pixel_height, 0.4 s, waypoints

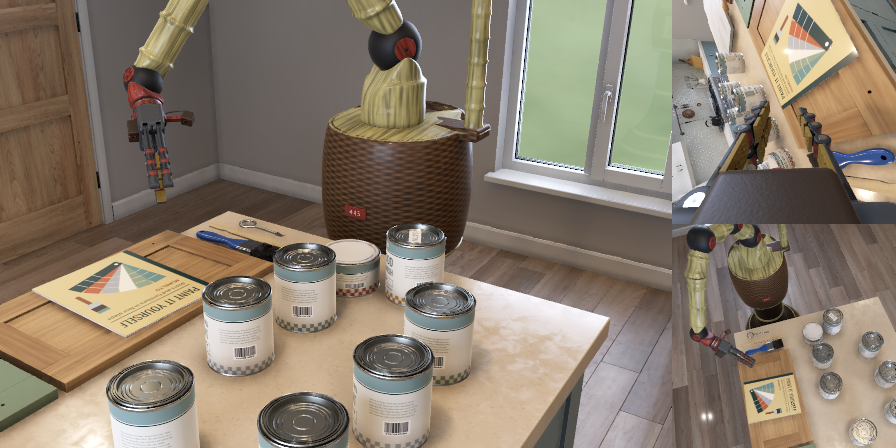R -348 519 1414, 25 59 -77, -18 81 56, 40. Camera 677, 0 39 92, 100 0 0

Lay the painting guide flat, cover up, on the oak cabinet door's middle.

R159178174500499499500
